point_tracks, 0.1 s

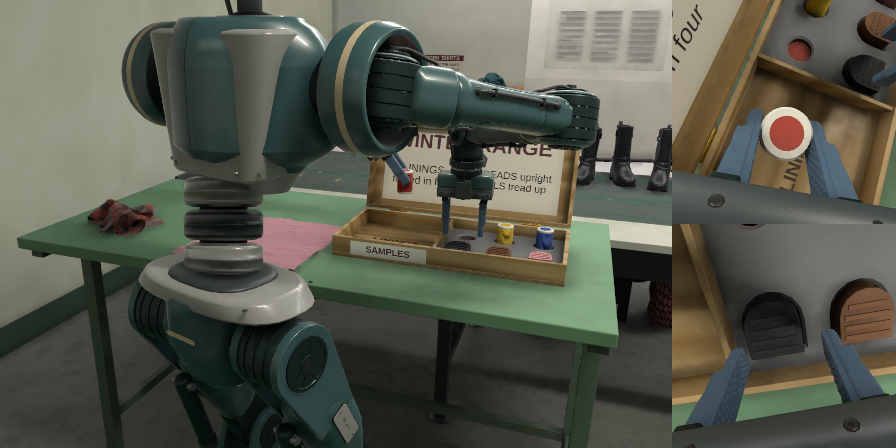R 268 11 1297, 1 95 31, 95 8 -30, 60. L 160 -108 1422, 58 81 12, -21 30 -93, 34. Base. Camera 493, 0 -95 -31
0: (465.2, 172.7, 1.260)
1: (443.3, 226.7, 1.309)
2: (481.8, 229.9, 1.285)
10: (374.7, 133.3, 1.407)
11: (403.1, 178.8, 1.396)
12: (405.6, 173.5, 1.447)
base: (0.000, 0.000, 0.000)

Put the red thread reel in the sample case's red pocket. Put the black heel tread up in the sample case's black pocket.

0: (482.4, 162.6, 1.247)
1: (461.9, 218.5, 1.289)
2: (496.0, 219.6, 1.279)
10: (392.1, 140.5, 1.393)
11: (421.2, 185.8, 1.389)
12: (422.6, 181.6, 1.428)
